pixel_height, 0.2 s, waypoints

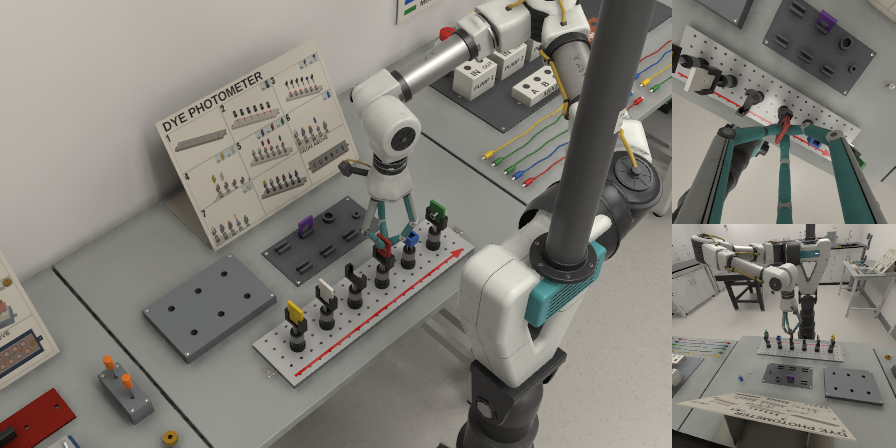R 90 1261 1082, 0 100 -1, 74 0 68, 2, tips 0 -9 199, 4 4 199, -4 4 199. Base. Camera 1406, 0 75 67, 100 0 0

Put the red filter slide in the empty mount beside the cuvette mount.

R384244132500500500507t500516494i486487493m515487492 B500500500
